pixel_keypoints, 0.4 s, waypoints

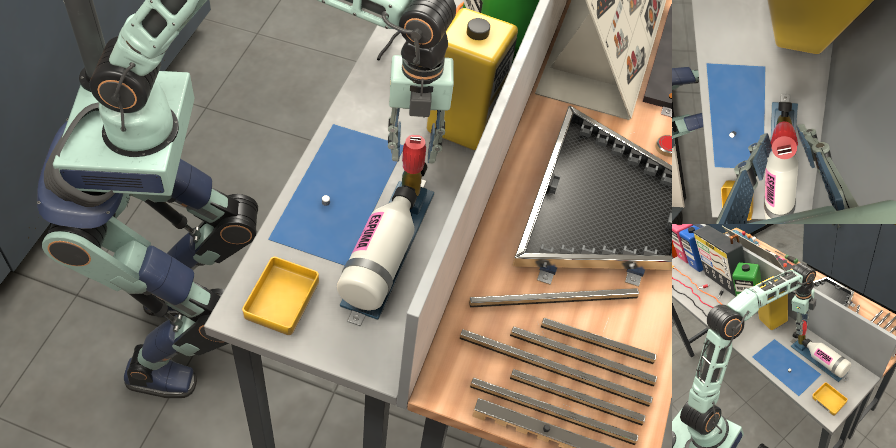R 132 -127 1496, 0 61 80, 100 6 -5, 48. Base. Camera 1278, -1 -60 -80

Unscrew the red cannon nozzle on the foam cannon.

R582311499565369509590405489 B500500500
